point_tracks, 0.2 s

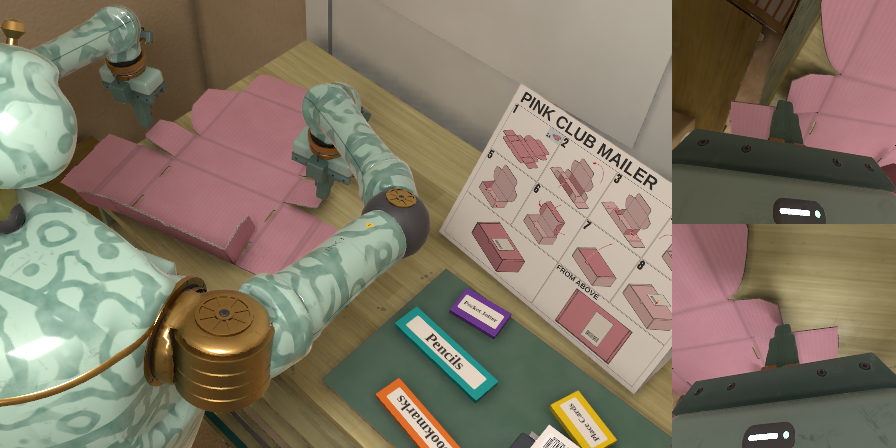R -22 -59 1419, -7 59 80, 88 42 -23, 0. L -367 -201 1533, 7 65 75, 88 31 -35, 0. Base. Camera 1118, 0 -63 -78
0: (326.9, 144.8, 1.323)
1: (317.6, 187.8, 1.421)
2: (327.3, 192.4, 1.416)
10: (128.2, 68.6, 1.443)
11: (148.7, 119.9, 1.529)
12: (140.5, 117.1, 1.536)
base: (0.000, 0.000, 0.000)

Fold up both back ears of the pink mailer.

0: (338.9, 157.1, 1.332)
1: (325.9, 197.6, 1.431)
2: (335.6, 202.5, 1.427)
10: (120.1, 72.9, 1.463)
11: (143.1, 123.8, 1.548)
12: (135.1, 121.4, 1.555)
